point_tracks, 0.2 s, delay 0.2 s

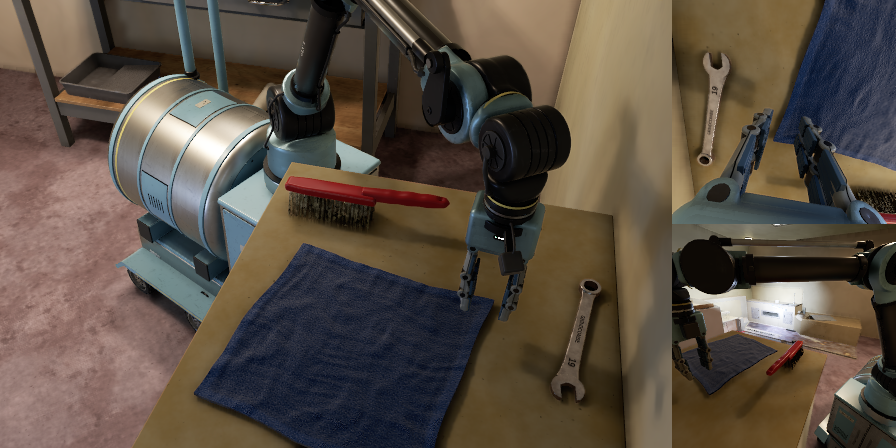R 212 98 902, 0 75 66, -94 -23 26, 40. Camera 1640, 0 -75 -66
0: (502.5, 229.1, 0.823)
1: (509.4, 299.0, 0.894)
2: (466.2, 287.6, 0.910)

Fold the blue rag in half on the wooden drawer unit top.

0: (504.5, 251.0, 0.838)
1: (511.7, 318.4, 0.909)
2: (469.5, 306.0, 0.927)
